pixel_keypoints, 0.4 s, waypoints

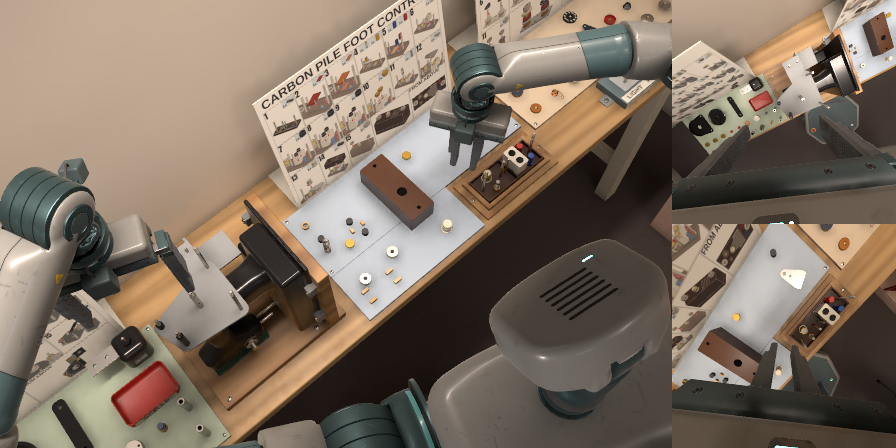R 239 -119 1324, 9 44 89, 94 27 -23, 25. L -263 99 938, 9 44 89, 94 -34 7, 128. Base. Camera 1260, -9 -44 -90

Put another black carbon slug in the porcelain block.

R558388501548443497570434505 L267558500354582500247639500 B500500500
